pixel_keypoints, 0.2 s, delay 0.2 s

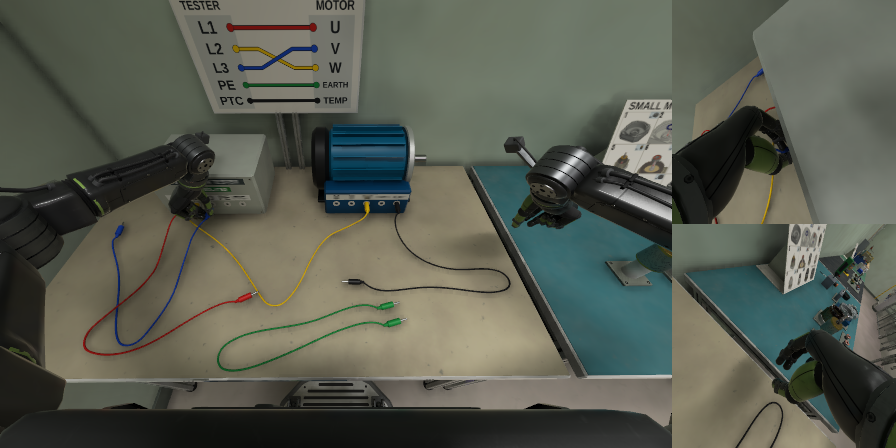R 438 -7 568, -2 56 83, 95 -23 19, 21, tips 15 29 124, 24 65 125, 7 65 125, -10 40 66, -22 39 60. L -373 -32 692, 17 55 82, 98 -19 -7, 6, tips 14 -34 125, 24 -55 125, 7 -55 126, -10 -42 57, -22 -41 52. Base. Head 0 52. Camera 584, 0 -62 -79

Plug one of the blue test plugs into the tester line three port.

R726441498677498498693491500t500500500i500500500m500500500r500501499l500500500 L339438504372481504366482503t501489497i499505498m500507497r500501503l501500502 B500500500
